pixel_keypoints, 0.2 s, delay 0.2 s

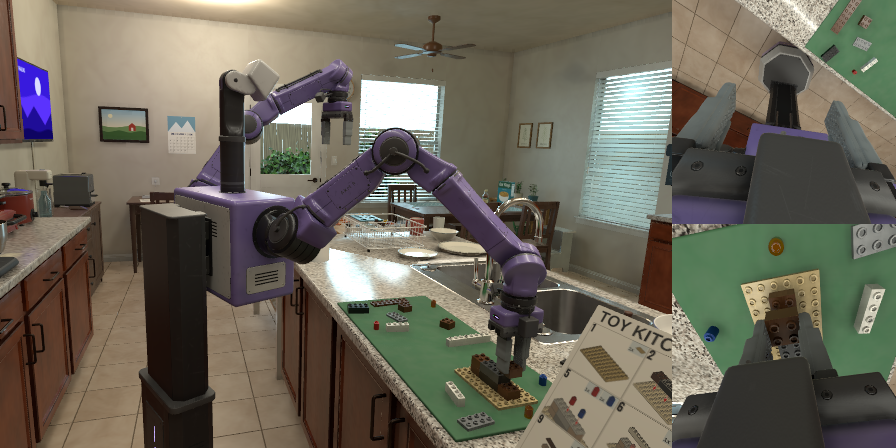R 360 288 935, -3 98 18, -95 3 -31, 30. L 0 -272 1492, -3 98 18, 66 15 -74, 94. Base. Camera 523, 3 -98 -18

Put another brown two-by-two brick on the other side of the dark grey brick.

R679626499682707497666711500 L500319501
